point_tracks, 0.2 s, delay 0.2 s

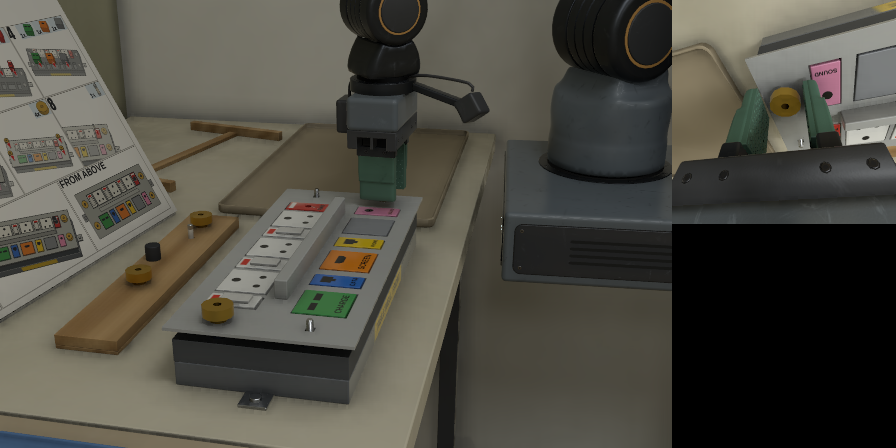R 52 -45 993, 2 94 35, -30 34 -89, 34. Base. Camera 381, -1 -94 -35
0: (382.2, 72.6, 0.951)
1: (388.6, 174.6, 1.017)
2: (375.8, 189.6, 0.969)
base: (0.000, 0.000, 0.000)

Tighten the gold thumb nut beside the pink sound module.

0: (382.4, 71.8, 0.950)
1: (380.6, 178.6, 1.002)
2: (385.0, 184.1, 0.983)
